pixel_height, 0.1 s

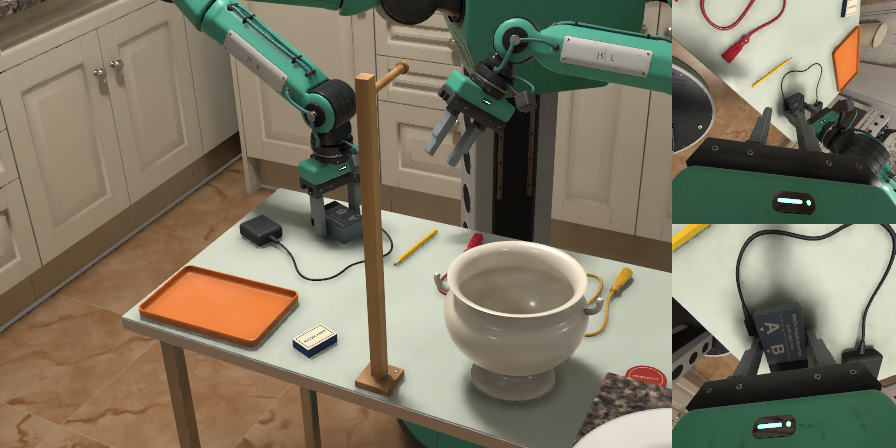R -47 808 1409, 0 100 -1, -79 0 -62, 63. L 130 679 1381, -57 80 -16, -77 -59 -22, 36. Camera 825, -3 50 86, 100 6 0

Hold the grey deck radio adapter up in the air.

R337219017500500500470 L442152146500500500500
